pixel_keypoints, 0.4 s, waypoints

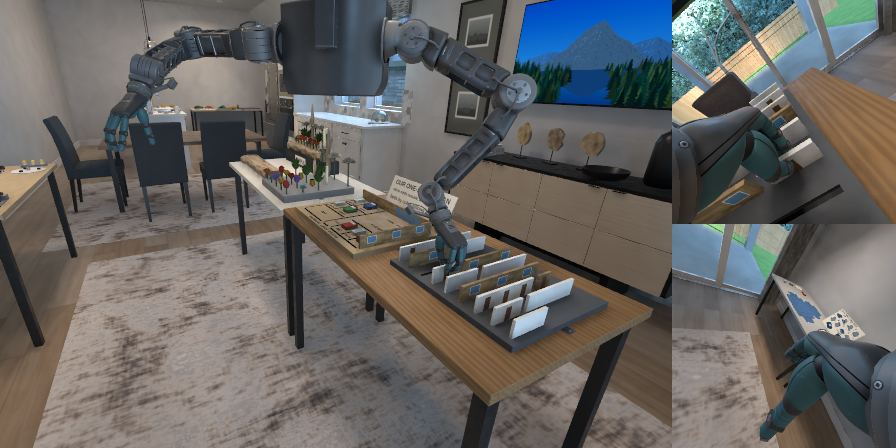R -564 -227 973, -2 93 37, -27 35 -90, 96, tips 15 -12 123, 21 106 124, 4 106 125, -13 107 122. L 324 127 1008, 1 95 31, -46 -28 85, 4, tips 15 -35 124, 24 -54 126, 6 -54 125, -10 -40 64. Base. Camera 1366, 2 -93 -37

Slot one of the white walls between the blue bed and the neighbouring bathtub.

R292312500316375500284384500 L613504497607559494611563502t501487496i498508496m500505498r500500496 B500500500
